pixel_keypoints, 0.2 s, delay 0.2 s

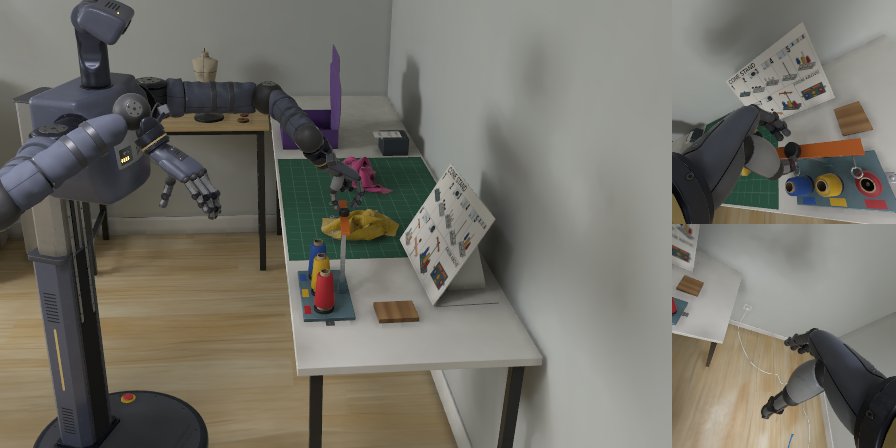R -302 -37 1608, -2 91 42, 96 13 -23, 96, tips 15 -12 123, 21 106 124, 4 106 125, -13 107 122, -28 104 102. L 26 -52 2099, -3 91 42, -91 16 -39, 34, tips 15 -22 124, 23 -71 125, 6 -71 126, -10 -40 66, -22 -39 60. Base. Camera 1903, 2 -91 -42

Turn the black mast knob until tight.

R350390500328467500380477500 L510410501505479493512467508t500500500i500499500r500501500l500500500 B500500500
